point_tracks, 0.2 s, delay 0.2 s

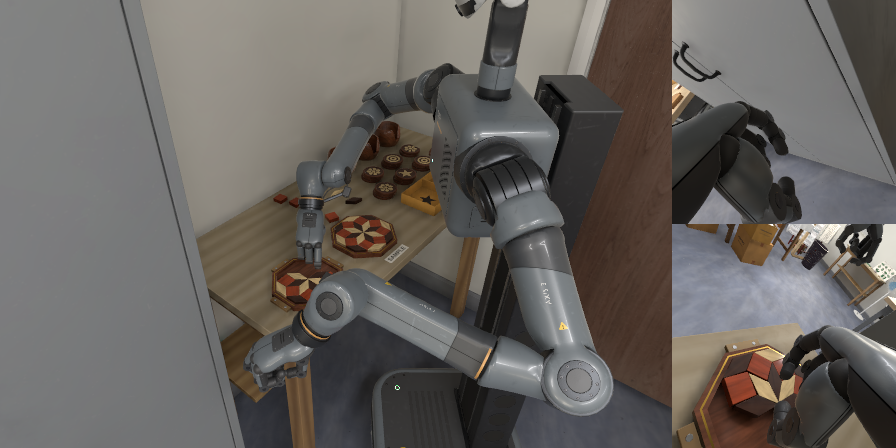R -51 96 1220, 1 81 58, -11 58 -81, 13, tips 17 26 107, 26 66 109, 6 44 71, -13 41 62. L -101 272 834, 0 81 58, 99 -10 13, 13, tips 17 -26 108, 26 -67 109, 6 -44 74, -13 -40 67. Base. Camera 868, -1 -80 -59
0: (313.4, 222.3, 1.150)
1: (315.9, 256.1, 1.234)
2: (314.1, 264.3, 1.207)
3: (0.017, 0.026, 0.107)
4: (0.026, 0.066, 0.109)
5: (0.006, 0.044, 0.071)
6: (-0.013, 0.041, 0.062)
10: (271.9, 331.1, 0.764)
11: (286.8, 376.0, 0.836)
12: (268.0, 378.7, 0.832)
13: (0.017, -0.026, 0.108)
14: (0.026, -0.067, 0.109)
15: (0.006, -0.044, 0.074)
16: (-0.013, -0.040, 0.067)
base: (0.000, 0.000, 0.000)

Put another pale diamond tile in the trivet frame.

0: (313.1, 216.8, 1.141)
1: (315.7, 251.3, 1.224)
2: (313.8, 259.4, 1.198)
3: (0.017, 0.026, 0.108)
4: (0.025, 0.066, 0.109)
5: (0.006, 0.044, 0.074)
6: (-0.013, 0.040, 0.066)
10: (271.2, 324.2, 0.755)
11: (286.4, 370.2, 0.827)
12: (267.4, 372.8, 0.823)
14: (0.025, -0.067, 0.109)
15: (0.006, -0.044, 0.075)
